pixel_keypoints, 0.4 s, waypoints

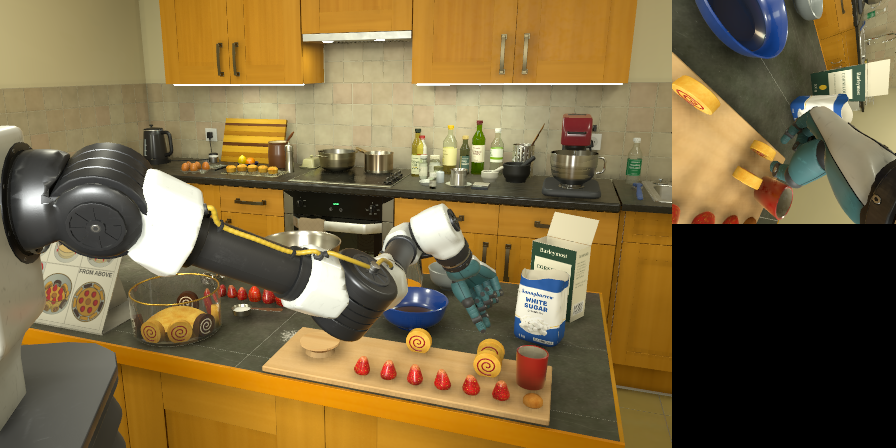R 281 189 1109, 36 92 -14, 42 -3 91, 18, tips 15 24 124, 15 70 125, 6 44 74, -10 40 66, -22 39 60. Base. Camera 557, -1 -97 -25

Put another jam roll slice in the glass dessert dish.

R629585502651676501655668505t500499500i500501500m500500500r500500500l500500500 B500500500
